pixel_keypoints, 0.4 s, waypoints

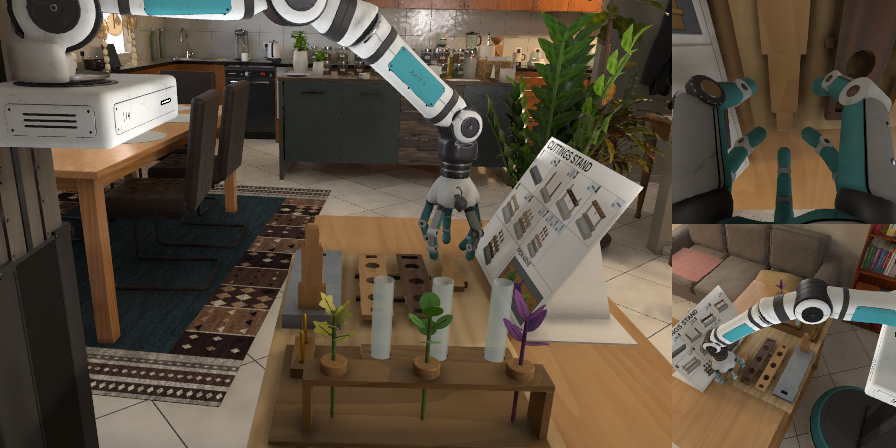R 237 43 1198, -2 95 32, -53 -28 80, 72, tips 0 -59 146, 57 -19 147, 18 25 147, -25 35 147, -29 -9 147. Base. Camera 475, 2 -95 -32

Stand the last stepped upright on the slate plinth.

R615465509627558507595535510t500500500i500500500m501500501r500500501l500500500 B500500500
